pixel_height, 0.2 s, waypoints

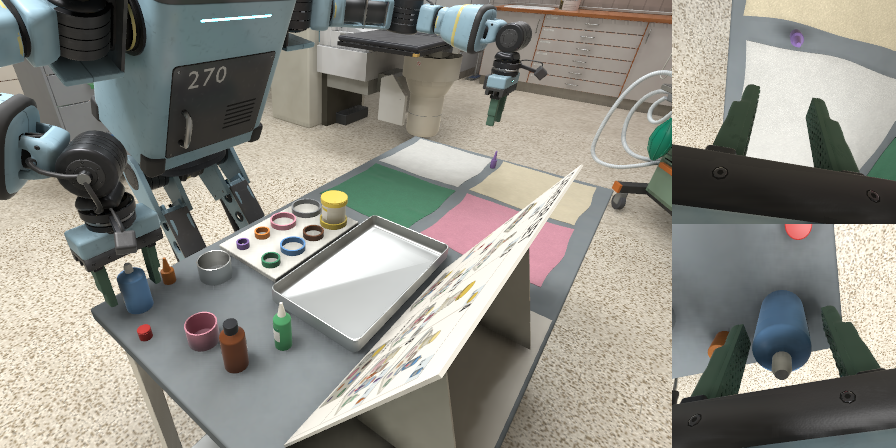R -309 427 472, -1 100 0, -63 0 -78, 60. L 449 337 1084, 0 100 0, -63 0 -78, 40. Base. Camera 472, 1 54 84, 100 -3 0

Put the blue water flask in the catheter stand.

R132285046500500500496 L493118135
